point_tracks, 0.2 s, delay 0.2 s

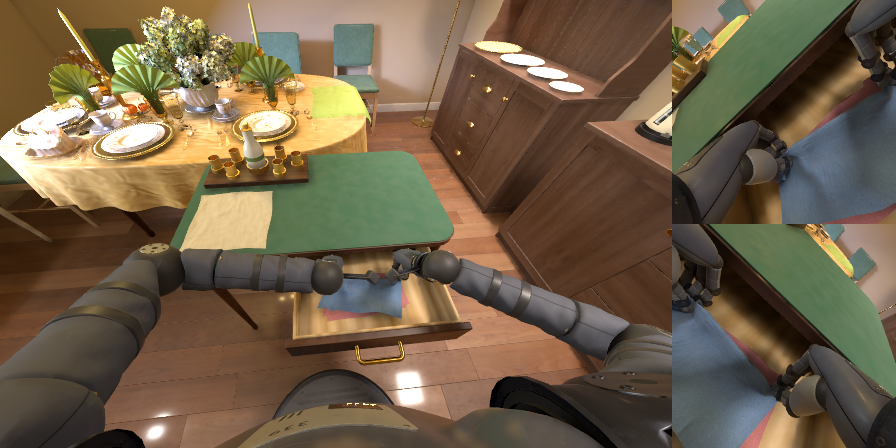R 191 161 690, 1 71 71, -22 -69 69, 0, tips 17 42 123, 22 48 125, 7 47 126, -13 47 122, -27 49 109. L 0 177 683, 1 71 70, -3 70 -71, 0, tips 18 -51 123, 20 -65 125, 4 -54 126, -12 -53 122, -28 -56 109. Base. Head -6 50. Camera 1350, 0 -64 -77
0: (405.3, 251.2, 0.605)
1: (398.4, 278.1, 0.683)
2: (395.7, 272.6, 0.696)
3: (0.017, 0.042, 0.123)
4: (0.022, 0.048, 0.125)
5: (0.007, 0.047, 0.126)
6: (-0.013, 0.047, 0.122)
7: (-0.027, 0.049, 0.109)
10: (334.5, 257.5, 0.598)
11: (334.8, 284.1, 0.676)
12: (335.0, 278.3, 0.690)
13: (0.018, -0.051, 0.123)
14: (0.020, -0.065, 0.125)
15: (0.004, -0.054, 0.126)
16: (-0.012, -0.053, 0.122)
17: (-0.028, -0.056, 0.109)
base: (0.000, 0.000, 0.000)
head: (-0.105, 0.871)

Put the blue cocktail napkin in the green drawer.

0: (411.0, 250.4, 0.606)
1: (403.3, 277.1, 0.684)
2: (400.5, 271.6, 0.698)
3: (0.018, 0.065, 0.111)
4: (0.019, 0.032, 0.117)
5: (0.005, 0.039, 0.121)
7: (-0.027, 0.050, 0.109)
10: (340.4, 257.1, 0.599)
11: (340.0, 283.5, 0.677)
12: (340.1, 277.6, 0.691)
13: (0.019, -0.074, 0.111)
14: (0.020, -0.052, 0.121)
15: (0.005, -0.043, 0.121)
16: (-0.012, -0.054, 0.122)
head: (-0.107, 0.871)
